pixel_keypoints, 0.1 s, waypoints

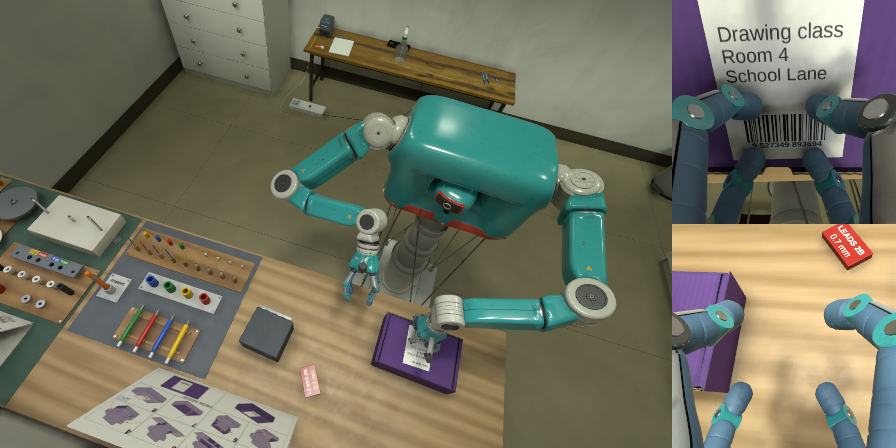R 67 201 944, -14 98 17, -57 -22 80, 66, tips 0 -40 123, 40 0 123, 0 40 123, -40 0 123. L 253 329 990, -9 54 83, -89 32 -31, 40, tips 0 26 123, 27 0 123, 0 -27 123, -27 0 123. Base. Camera 1077, 8 -52 -85

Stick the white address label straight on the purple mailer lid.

R529545500532614503515598496t500500500i500500500m500500500r500500500 L600645484573674481599653491t500515500i519500500m500481500r482500500 B501500500
